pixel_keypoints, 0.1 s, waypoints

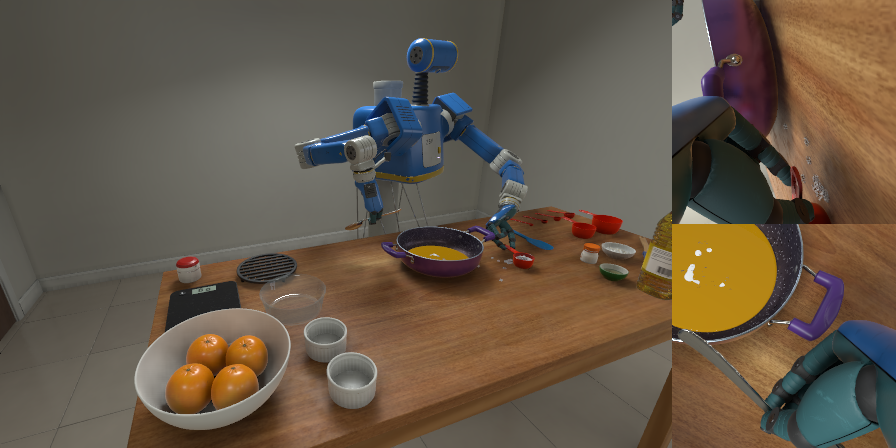R 116 -23 1088, 5 53 85, 22 82 -53, 0, tips 15 41 124, 20 53 125, 4 53 124. L 546 69 1103, 16 85 -50, 98 -7 19, 8, tips 15 -30 124, 15 -61 126, 6 -45 66. Base. Camera 515, -2 -93 -37

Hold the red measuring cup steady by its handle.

R533492544521513541522521543t504525488i499482491m501490495 L654484500671530499666531501t501495499i501505498m500500500 B500500500
